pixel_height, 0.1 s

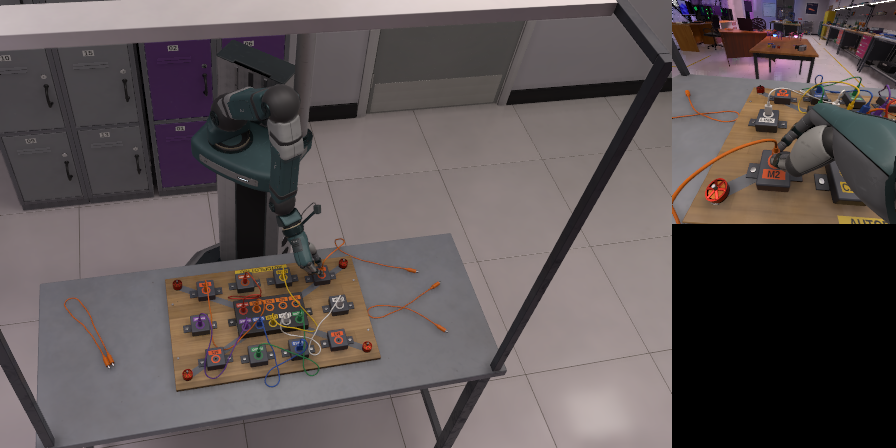R 127 1775 1284, 58 81 3, -6 8 -100, 0, tips 15 36 124, 16 58 125, 6 44 66. Base. Camera 1846, 8 77 63, 100 -10 0

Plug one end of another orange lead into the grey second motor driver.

R319268070500500500500t501510497i501491497m500501499 B500500500
